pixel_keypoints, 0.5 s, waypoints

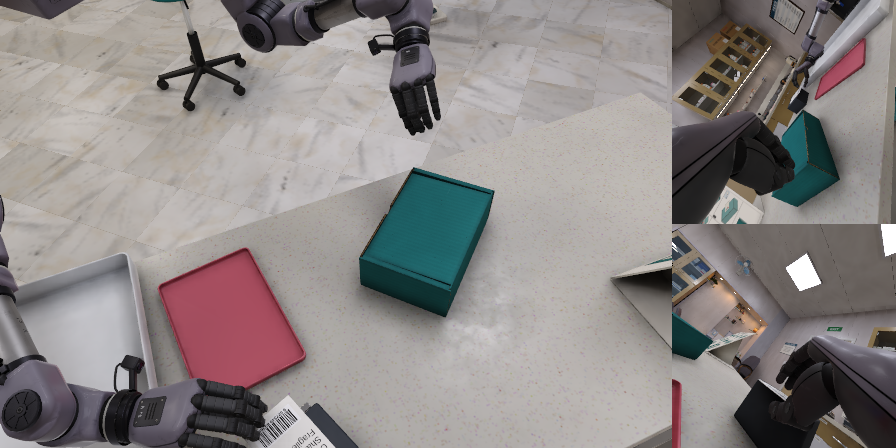R -110 246 652, 86 37 35, 50 -54 -68, 24, tips 15 27 124, 22 67 125, 5 67 125, -13 67 122, -32 67 109. L 144 -177 930, 30 89 34, 33 -43 84, 0, tips 15 -41 124, 21 -51 125, 5 -50 125, -11 -51 122, -29 -52 110. Base. Camera 1487, -6 -65 -75

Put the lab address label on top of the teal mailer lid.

R328753498414795496426783500t500504500i500498500m500497500r500497500l501497500 L561255500579350502577356497t501497499i500502499m500501500r500499500l500500500
